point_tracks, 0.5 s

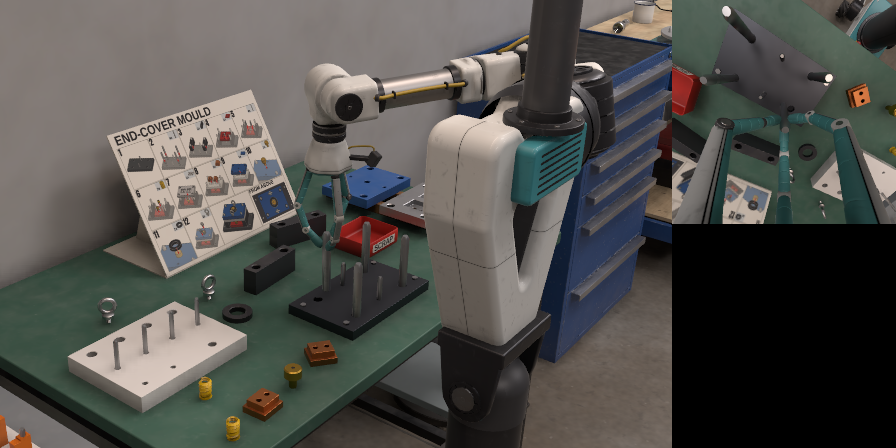R -18 33 1719, -3 91 42, -61 32 -73, 10, tips 0 -11 198, 11 7 199, -9 6 199. Base. Camera 1735, 3 -91 -42
0: (326.9, 180.7, 1.668)
1: (330.2, 238.2, 1.730)
2: (320.1, 243.6, 1.708)
3: (0.000, -0.011, 0.198)
4: (0.011, 0.007, 0.199)
5: (-0.009, 0.006, 0.199)
base: (0.000, 0.000, 0.000)

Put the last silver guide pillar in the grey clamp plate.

0: (318.5, 185.4, 1.654)
1: (320.5, 244.2, 1.712)
2: (313.7, 247.9, 1.698)
3: (0.000, 0.004, 0.193)
4: (-0.008, -0.006, 0.190)
5: (0.011, -0.006, 0.190)
